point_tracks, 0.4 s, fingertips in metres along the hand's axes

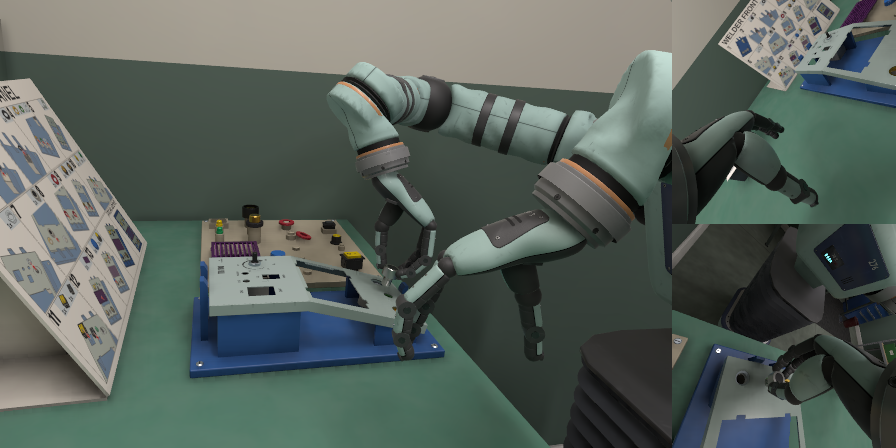R 71 51 619, -32 92 23, 91 36 -21, 12, tips 12 27 104, 21 51 105, 4 53 105. L 101 91 376, -7 95 30, 100 7 1, 81, tips 13 10 103, 17 -88 105, 3 -88 105. Base. Camera 294, 7 -95 -29
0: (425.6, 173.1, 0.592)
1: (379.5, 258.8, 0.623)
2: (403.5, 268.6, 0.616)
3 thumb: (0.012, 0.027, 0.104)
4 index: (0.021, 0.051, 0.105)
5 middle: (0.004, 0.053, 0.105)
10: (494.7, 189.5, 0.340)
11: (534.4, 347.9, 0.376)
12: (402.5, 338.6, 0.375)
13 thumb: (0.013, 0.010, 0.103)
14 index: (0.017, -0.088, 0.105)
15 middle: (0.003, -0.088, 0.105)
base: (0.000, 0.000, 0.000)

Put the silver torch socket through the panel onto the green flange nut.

0: (431.5, 177.8, 0.586)
1: (389.2, 266.3, 0.614)
2: (404.4, 272.2, 0.610)
3 thumb: (0.013, 0.045, 0.097)
4 index: (0.019, 0.042, 0.101)
5 middle: (0.004, 0.043, 0.101)
10: (494.6, 189.3, 0.340)
11: (534.3, 347.7, 0.376)
12: (402.4, 338.3, 0.376)
